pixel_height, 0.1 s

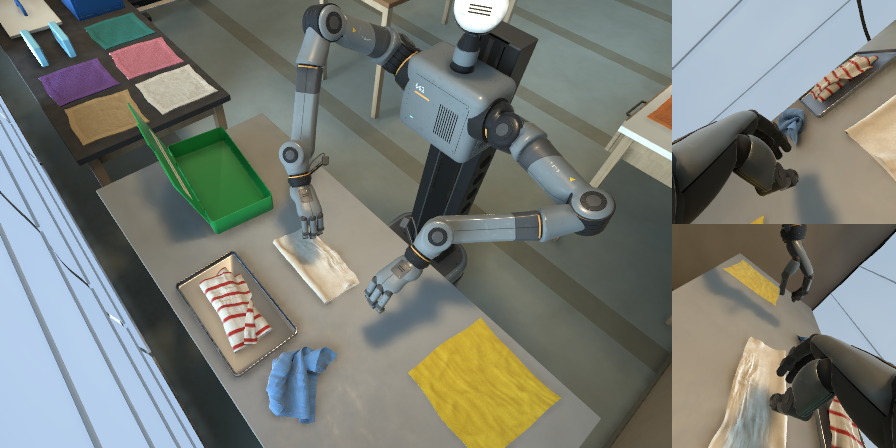R -41 987 737, -1 100 -9, 34 -8 -94, 26, tips 17 25 124, 25 68 125, 6 68 125, -14 68 121. L 138 963 505, -15 98 -11, 78 19 60, 26, tips 17 -26 124, 25 -69 124, 6 -68 124, -14 -68 121. Base. Camera 1106, 2 80 60, 100 -3 0

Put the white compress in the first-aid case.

R310229118505490499501t500500500i500500500m500501500r500500500 L378296143500500499501t500500500i500500500r500499500 B500500500
